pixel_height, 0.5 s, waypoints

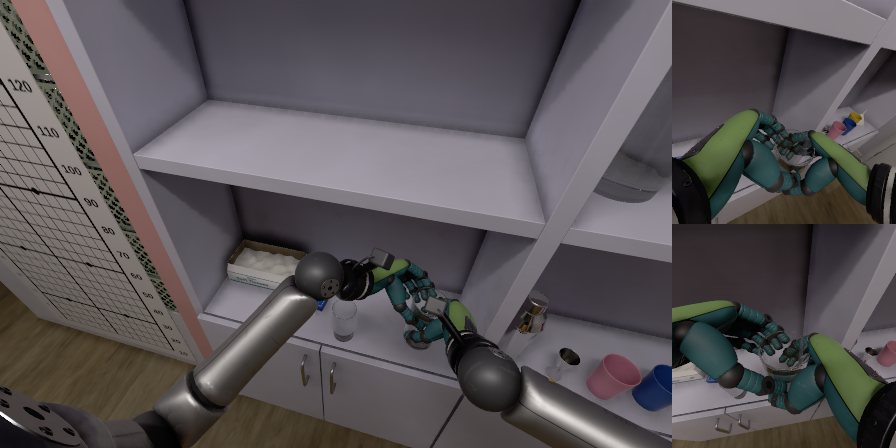R 159 570 354, -47 78 41, 66 0 75, 49, tips 15 14 125, 21 77 126, 4 79 126, -12 75 122, -27 87 110. L 159 523 359, 68 66 -31, -41 -2 -91, 54, tips 14 -8 124, 21 -77 125, 4 -76 125, -12 -72 121, -28 -74 109. Camera 858, 0 67 74, 100 0 0

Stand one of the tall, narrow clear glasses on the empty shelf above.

R436306402500502500485t504538489i499479495m500486497r501493498l500501500 L443284449500502500485t501472496i499515497m501505499r500502499l500500500
